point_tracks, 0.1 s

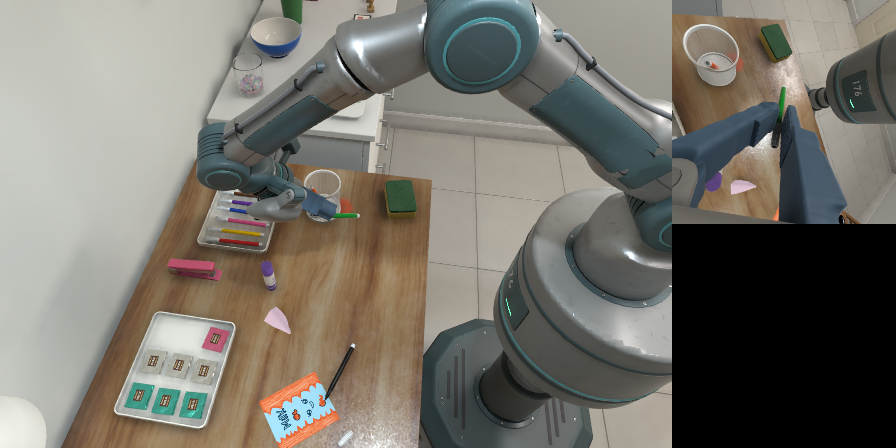R -17 -26 851, 58 28 76, 67 37 -65, 8. Camera 867, 0 -59 -81
0: (282.3, 186.7, 0.759)
1: (320.7, 206.2, 0.860)
2: (330.8, 211.5, 0.842)

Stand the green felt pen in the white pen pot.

0: (298.6, 132.6, 0.760)
1: (321.0, 173.7, 0.861)
2: (331.4, 178.3, 0.845)
